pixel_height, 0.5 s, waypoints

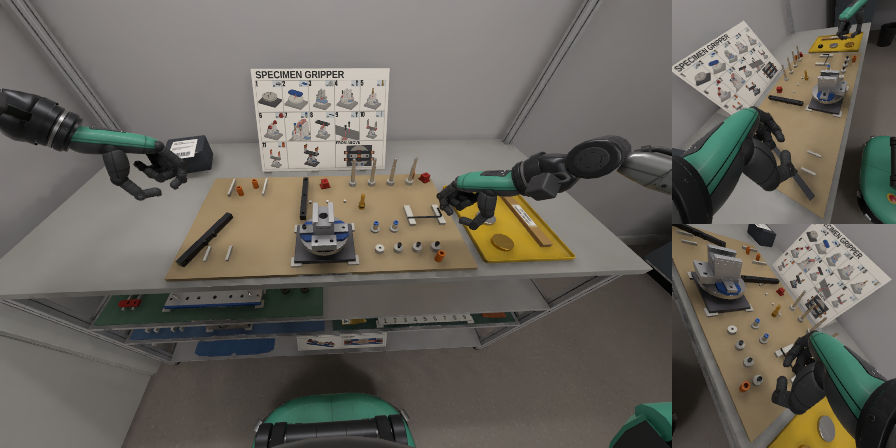R 254 349 329, -10 99 -6, -61 -2 79, 8, tips 17 29 106, 18 60 107, 6 44 74, -10 40 65, -21 39 59. L -305 272 317, 26 94 -22, -67 1 -74, 6, tips 18 -32 106, 18 -62 108, 6 -44 74, -10 -40 66, -22 -39 59. Base. Head -3 40. Camera 456, 1 74 67, 100 -1 0

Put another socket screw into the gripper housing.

R421235059510510490498t501503500i500502501m500501501r500500501l500500501 L169193183500500500499t500500500i500500500m500500500r500500500l500499500 B500500500
